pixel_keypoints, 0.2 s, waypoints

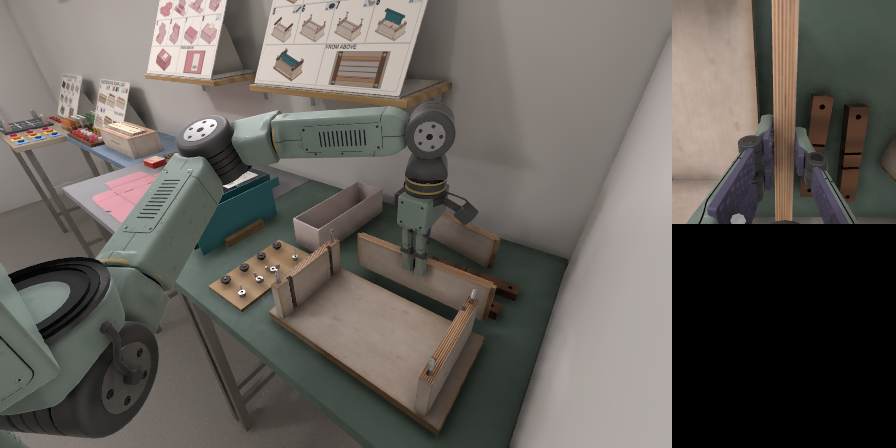R 154 68 593, 6 84 54, 63 -46 63, 17. Base. Camera 478, -5 -84 -54

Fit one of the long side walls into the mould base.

R584404408575506426580499410 B500500500
